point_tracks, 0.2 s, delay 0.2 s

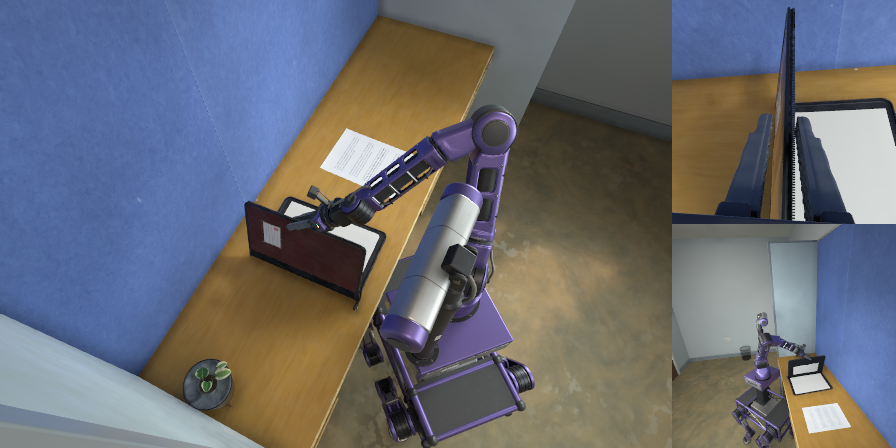R -118 -3 1272, -71 15 69, 45 -66 60, 21. Camera 2100, -4 -49 -87
0: (322.6, 215.3, 1.189)
1: (289.4, 226.9, 1.259)
2: (296.8, 217.4, 1.284)

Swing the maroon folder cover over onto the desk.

0: (304.8, 243.4, 1.149)
1: (275.8, 247.8, 1.234)
2: (283.0, 235.4, 1.249)
